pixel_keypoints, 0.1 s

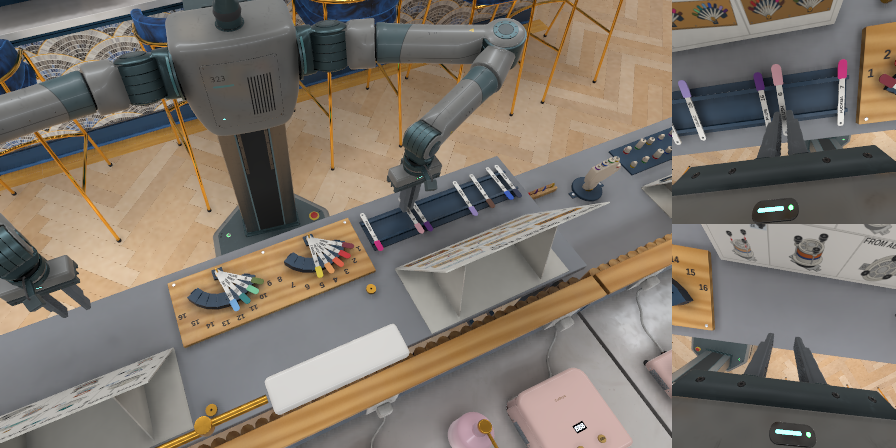R -588 187 1006, -1 54 84, -92 34 -22, 38. L 196 -52 1239, 0 54 84, -91 34 -22, 10. Base. Camera 1067, 1 -53 -85

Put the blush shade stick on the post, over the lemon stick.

R211589500253615500226629500 L562431473553474476560471474 B500500500
